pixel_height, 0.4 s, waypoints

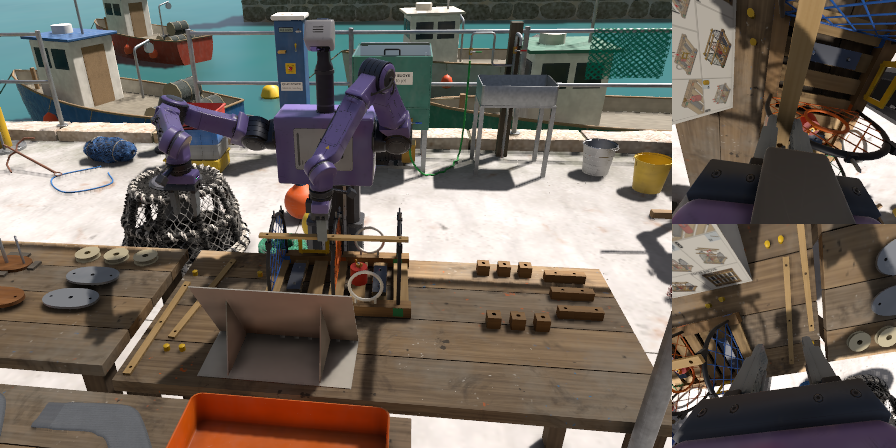R -456 688 1425, 0 100 0, -99 0 14, 50. L -58 774 1416, 0 100 1, 9 -1 100, 21. Base. Camera 1033, -1 46 89, 100 2 0

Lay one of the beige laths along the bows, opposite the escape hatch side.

R186209345 L322239241499500500479 B500500500
